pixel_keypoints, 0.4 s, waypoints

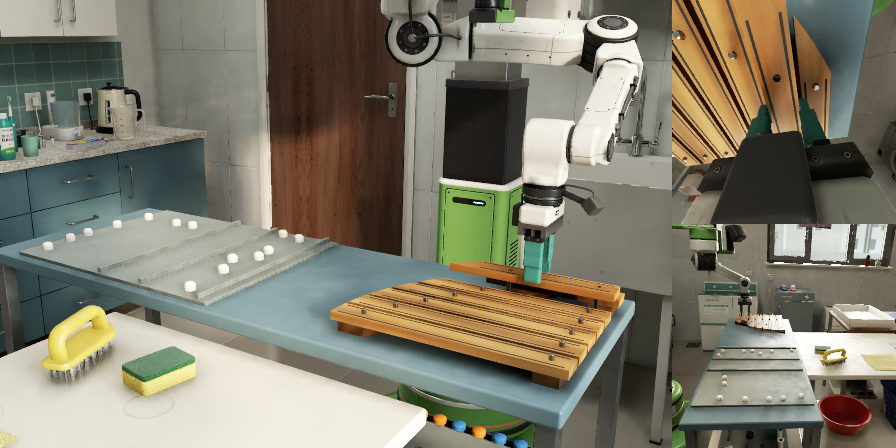R 346 81 1222, 0 96 27, 54 -22 81, 41. Base. Camera 470, 0 -96 -27

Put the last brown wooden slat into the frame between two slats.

R703475502693581505702570498
